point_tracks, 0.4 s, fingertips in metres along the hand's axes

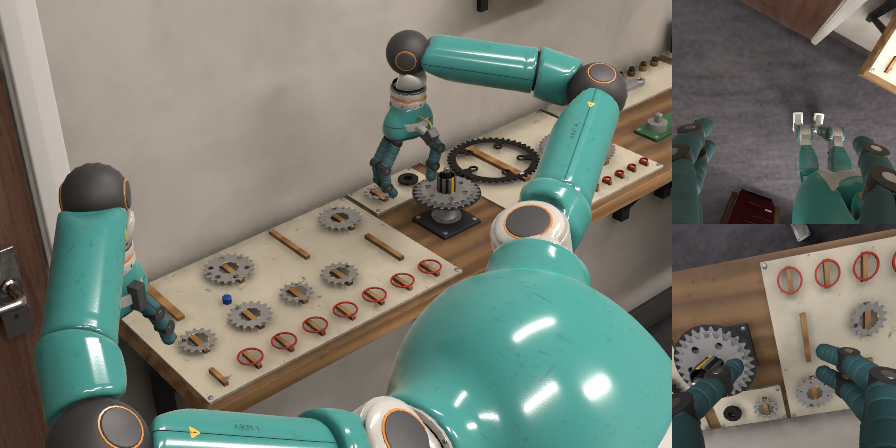R 123 -75 1854, 3 84 54, -86 30 -42, 68, tips 0 -47 145, 12 38 146, -12 38 147. L -241 169 1266, 5 84 53, 50 -48 72, 126, tips 0 75 145, 12 -74 147, -12 -74 147. Base. Camera 1913, -5 -84 -53
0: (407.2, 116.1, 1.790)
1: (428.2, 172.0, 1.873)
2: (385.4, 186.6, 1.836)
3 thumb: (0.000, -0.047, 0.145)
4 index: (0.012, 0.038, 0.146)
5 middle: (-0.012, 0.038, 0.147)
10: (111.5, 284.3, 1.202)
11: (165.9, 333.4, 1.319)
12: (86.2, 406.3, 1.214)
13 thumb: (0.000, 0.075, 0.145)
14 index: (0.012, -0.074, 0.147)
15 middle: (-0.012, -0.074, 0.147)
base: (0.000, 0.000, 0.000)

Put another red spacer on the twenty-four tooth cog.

0: (368.2, 149.1, 1.736)
1: (389.3, 208.3, 1.811)
2: (349.6, 218.6, 1.788)
3 thumb: (0.000, -0.040, 0.146)
4 index: (0.012, 0.031, 0.147)
5 middle: (-0.012, 0.031, 0.147)
